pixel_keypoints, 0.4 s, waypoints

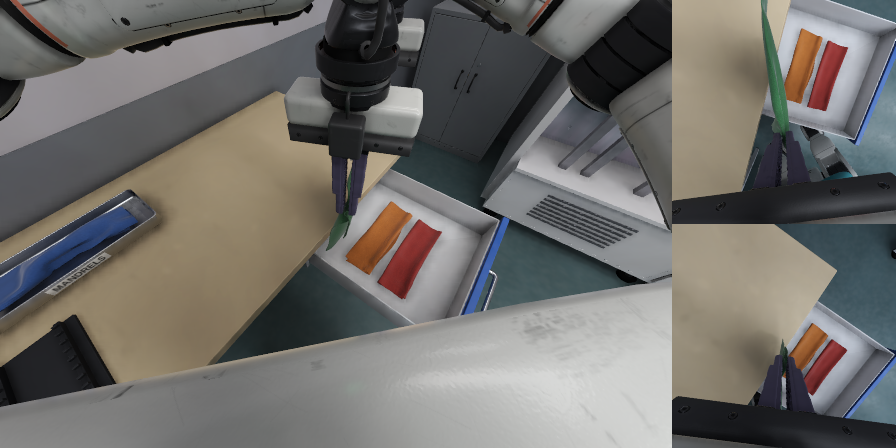R 65 -205 466, 0 57 83, 98 18 -12, 7. L 17 -31 348, 0 57 82, 98 18 -12, 8. Base. Head -10 56. Camera 1311, 0 -56 -83

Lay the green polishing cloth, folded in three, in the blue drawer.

R552254485536355485545357489 L551380462544483475528481471 B500500500 E500499
